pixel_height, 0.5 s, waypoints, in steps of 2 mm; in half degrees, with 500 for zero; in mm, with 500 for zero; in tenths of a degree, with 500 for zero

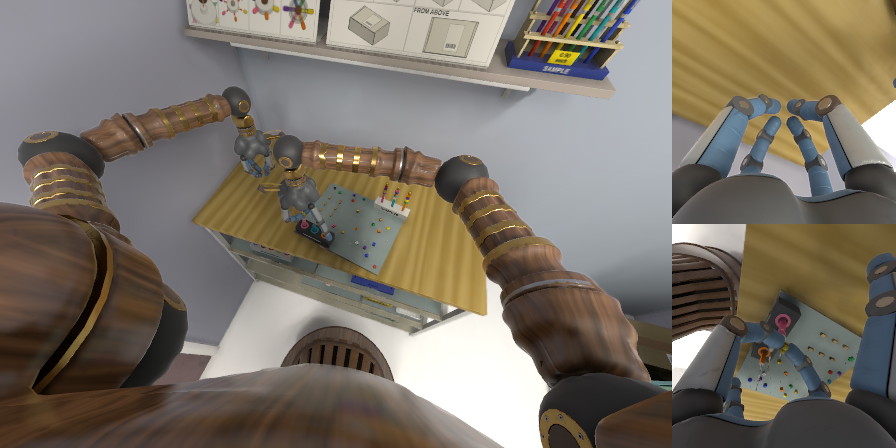R -116 663 459, 0 100 0, 71 0 71, 6, tips 0 -13 162, 131 0 169, 0 13 162, -131 0 169. L -301 658 679, 0 100 0, 87 0 -49, 19, tips 0 20 179, 20 0 179, 0 -19 179, -19 0 179. Base. Camera 1619, 0 84 54, 100 0 0

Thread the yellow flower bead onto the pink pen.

R303215477500500500512t500494500i506500496m500507500r495500496 L261170481500500500499i500500500m500500500r500500500 B500500500
